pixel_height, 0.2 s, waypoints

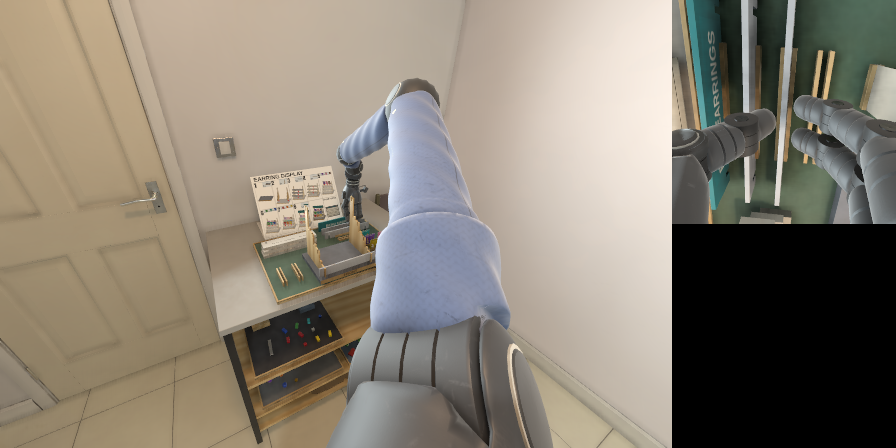R 67 571 1078, -3 100 5, 46 6 -89, 14, tips 0 -19 176, 15 17 178, -15 18 178. Base. Head -62 28. Camera 652, 0 48 88, 100 0 0

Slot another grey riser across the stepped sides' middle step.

R349220079500500500501t500500500i500500500m500499500 B500500500 E500500
